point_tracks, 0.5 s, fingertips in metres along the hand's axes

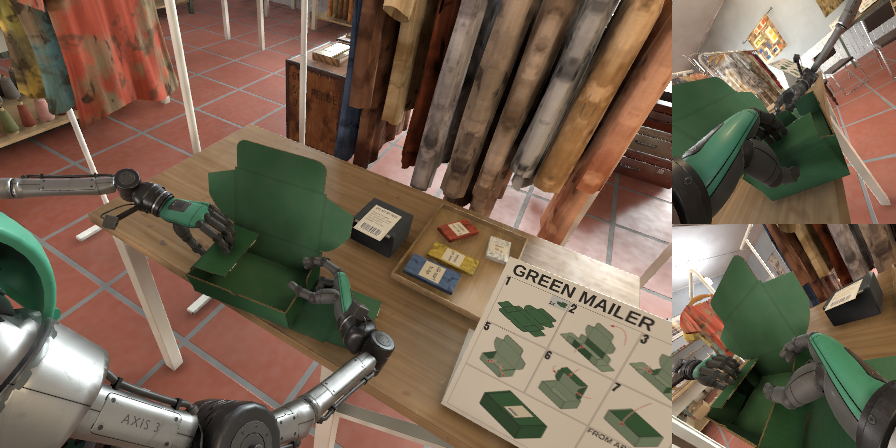R -72 113 822, -91 -17 37, 38 -70 61, 50, tips 26 19 124, 23 85 125, 8 83 125, -10 40 65, -22 39 58. L -269 58 865, 43 77 48, -86 18 47, 53, tips 15 -14 125, 21 -83 125, 4 -81 124, -12 -81 122, -27 -82 109. Base. Camera 714, 7 -75 -66
0: (354.0, 290.6, 0.777)
1: (293.2, 290.3, 0.800)
2: (307.6, 264.3, 0.843)
3 thumb: (0.026, 0.019, 0.124)
4 index: (0.023, 0.085, 0.125)
5 middle: (0.008, 0.083, 0.125)
6 ring: (-0.010, 0.040, 0.065)
7 little: (-0.022, 0.039, 0.058)
10: (179.4, 206.4, 0.808)
11: (201.3, 251.9, 0.882)
12: (225.1, 246.8, 0.847)
13 thumb: (0.015, -0.014, 0.125)
14 index: (0.021, -0.083, 0.125)
15 middle: (0.004, -0.081, 0.124)
16 ring: (-0.012, -0.081, 0.122)
17 little: (-0.027, -0.082, 0.109)
base: (0.000, 0.000, 0.000)

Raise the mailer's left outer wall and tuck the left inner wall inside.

0: (352.5, 295.1, 0.783)
1: (291.1, 296.6, 0.803)
2: (307.5, 266.8, 0.852)
3 thumb: (0.015, 0.010, 0.124)
5 middle: (0.006, 0.085, 0.125)
7 little: (-0.021, 0.039, 0.058)
10: (191.2, 210.1, 0.808)
11: (203.3, 253.3, 0.888)
12: (226.4, 254.0, 0.865)
13 thumb: (0.016, -0.021, 0.124)
14 index: (0.021, -0.079, 0.125)
15 middle: (0.004, -0.080, 0.125)
16 ring: (-0.012, -0.076, 0.122)
17 little: (-0.027, -0.079, 0.109)
